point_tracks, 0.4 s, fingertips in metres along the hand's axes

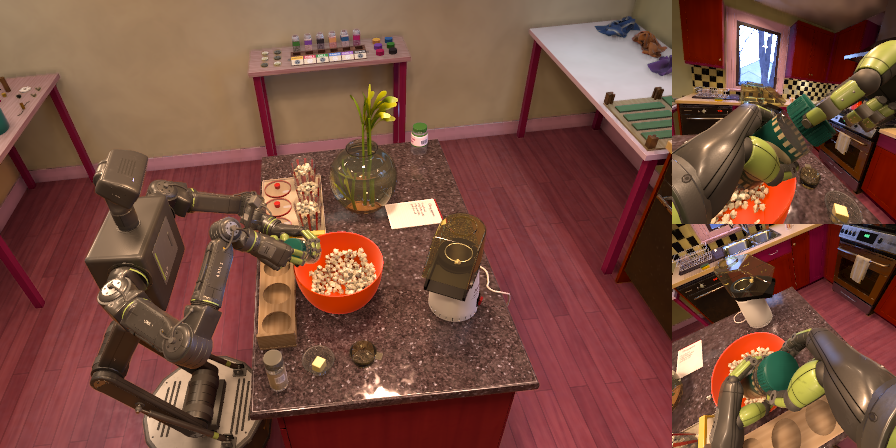R -122 73 1481, 35 8 93, 80 49 -34, 57, tips 16 10 124, 24 82 125, 7 82 125, -10 43 56, -22 41 51. L -90 100 1540, 42 87 -25, -83 48 28, 41, tips 15 -18 123, 21 -75 125, 4 -71 126, -13 -74 122, -28 -82 109. Base. Camera 2267, -7 -74 -66
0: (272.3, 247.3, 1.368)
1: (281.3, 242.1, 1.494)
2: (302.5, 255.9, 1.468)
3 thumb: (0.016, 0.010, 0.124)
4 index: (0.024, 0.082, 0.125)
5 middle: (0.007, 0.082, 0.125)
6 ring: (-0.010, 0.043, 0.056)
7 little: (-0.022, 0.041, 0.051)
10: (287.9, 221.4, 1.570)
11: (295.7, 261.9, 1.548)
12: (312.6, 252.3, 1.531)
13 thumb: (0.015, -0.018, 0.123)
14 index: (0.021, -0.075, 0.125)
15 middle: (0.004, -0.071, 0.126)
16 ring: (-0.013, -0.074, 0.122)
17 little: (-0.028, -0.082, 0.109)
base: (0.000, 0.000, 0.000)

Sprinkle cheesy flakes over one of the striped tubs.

0: (272.0, 247.1, 1.368)
1: (281.9, 250.2, 1.490)
2: (301.7, 247.0, 1.469)
3 thumb: (0.017, 0.044, 0.117)
4 index: (0.022, 0.066, 0.123)
5 middle: (0.007, 0.065, 0.121)
6 ring: (-0.011, 0.042, 0.056)
7 little: (-0.021, 0.041, 0.051)
10: (293.3, 218.5, 1.564)
11: (296.0, 259.5, 1.549)
12: (309.6, 255.2, 1.533)
13 thumb: (0.017, -0.043, 0.118)
14 index: (0.020, -0.059, 0.122)
15 middle: (0.004, -0.063, 0.123)
16 ring: (-0.013, -0.070, 0.121)
17 little: (-0.028, -0.081, 0.109)
